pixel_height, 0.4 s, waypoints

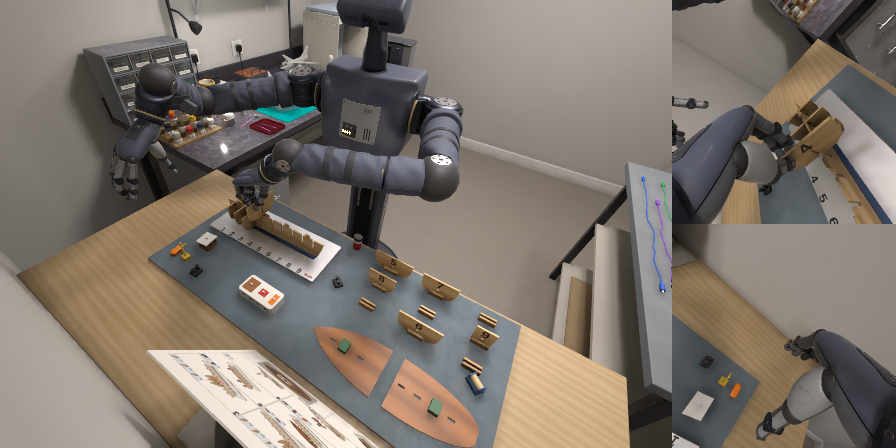R -405 436 595, 0 100 0, -46 0 -89, 96, tips 15 -12 123, 21 106 124, 4 106 125, -13 107 122, -28 104 102. L -190 528 641, -16 98 -8, 82 9 -57, 0, tips 15 -39 124, 24 -54 125, 6 -53 126, -10 -43 56, -22 -41 51. Base. Camera 671, 4 67 74, 100 -6 0

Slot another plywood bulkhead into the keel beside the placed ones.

Rt500500500 L254211116500500500500t502485495i498507497m500509496r500500500l500500500 B500500500
